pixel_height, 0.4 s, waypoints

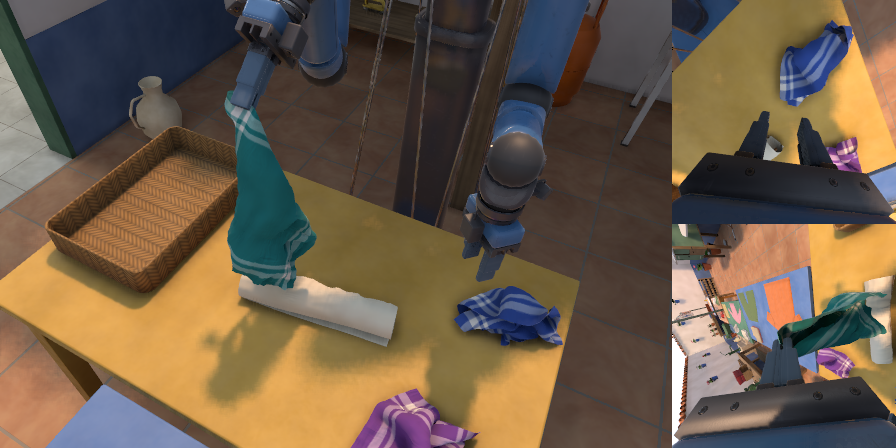R -116 381 593, -37 64 -68, 30 77 56, 2. L 254 658 542, 0 100 0, 28 0 -96, 41. Base. Camera 810, 1 72 69, 100 -2 0

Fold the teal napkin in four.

R244099429500500500498 B455500500
